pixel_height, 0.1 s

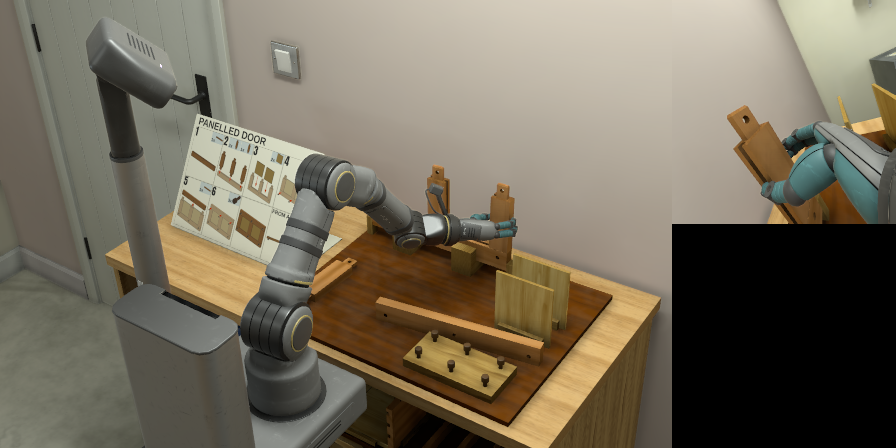R 275 1109 1708, 60 27 75, 78 2 -62, 37, tips 12 14 104, 20 64 105, 6 64 105. Base. Camera 1269, -3 54 84, 100 6 0

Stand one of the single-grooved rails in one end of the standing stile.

R499220158499500499485t502526493i499487497m499486496 B500500500
